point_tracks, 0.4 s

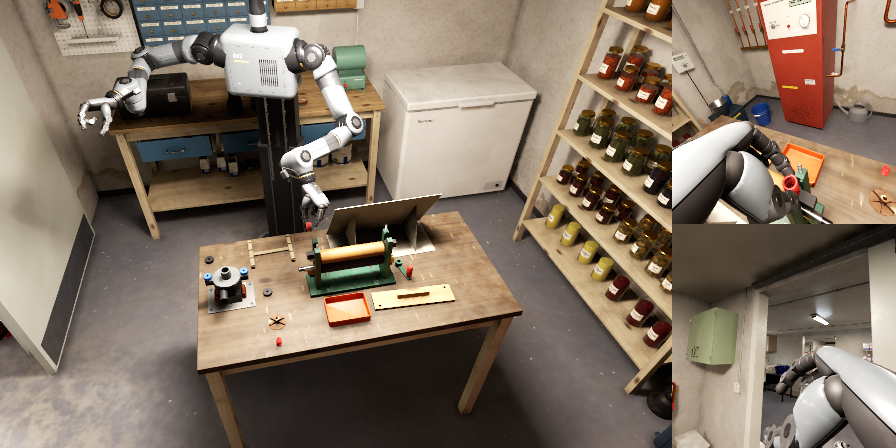R -796 -309 1440, 0 97 -24, -69 -17 -70, 23, tips 17 19 124, 26 73 125, 6 44 75, -13 40 66. L -87 -2 1499, -25 89 37, -87 -38 32, 4, tips 16 -31 123, 25 -60 125, 6 -44 65, -13 -42 58. Base. Camera 1288, 1 -75 -66
0: (95.8, 95.1, 1.468)
1: (98.2, 130.3, 1.455)
2: (84.0, 126.2, 1.425)
3: (0.017, 0.019, 0.124)
4: (0.026, 0.073, 0.125)
5: (0.006, 0.044, 0.075)
6: (-0.013, 0.040, 0.066)
10: (317.9, 189.9, 1.455)
11: (306.4, 221.1, 1.503)
12: (312.4, 223.8, 1.495)
13: (0.016, -0.031, 0.123)
14: (0.025, -0.060, 0.125)
15: (0.006, -0.044, 0.065)
16: (-0.013, -0.042, 0.058)
base: (0.000, 0.000, 0.000)

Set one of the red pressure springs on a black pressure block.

0: (95.8, 95.0, 1.468)
1: (98.2, 130.3, 1.455)
2: (84.1, 126.1, 1.425)
4: (0.026, 0.072, 0.124)
10: (314.2, 190.9, 1.460)
11: (308.9, 224.9, 1.498)
12: (314.8, 225.4, 1.498)
13: (0.018, -0.038, 0.122)
14: (0.024, -0.053, 0.123)
16: (-0.013, -0.041, 0.059)
